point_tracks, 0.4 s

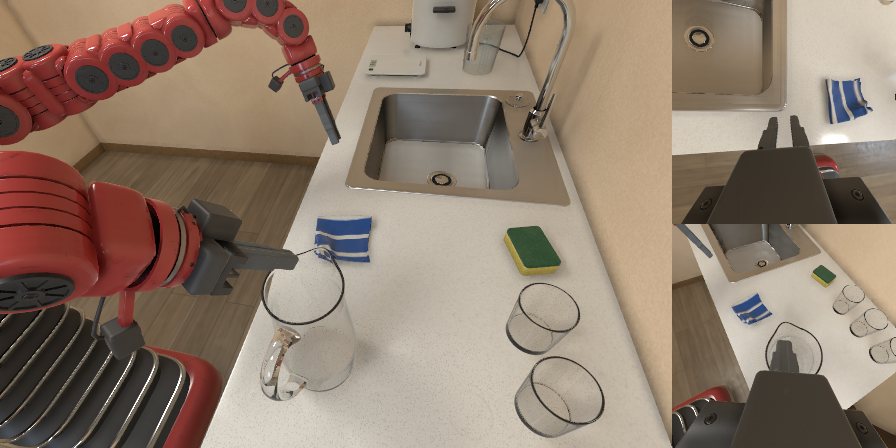R -59 41 397, 52 15 84, 70 48 -53, 0. L -3 -200 792, 38 81 44, -14 53 -84, 18. Camera 1418, -8 -68 -72
0: (193.4, 248.9, 0.296)
1: (278.4, 253.8, 0.402)
2: (289.3, 263.0, 0.391)
10: (312.6, 84.2, 0.739)
11: (332.7, 138.6, 0.776)
12: (335.1, 133.4, 0.808)

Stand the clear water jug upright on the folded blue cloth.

0: (193.3, 248.4, 0.296)
1: (267.9, 244.7, 0.412)
2: (300.6, 272.4, 0.381)
10: (312.5, 84.1, 0.739)
11: (332.6, 138.5, 0.776)
12: (335.0, 133.3, 0.808)
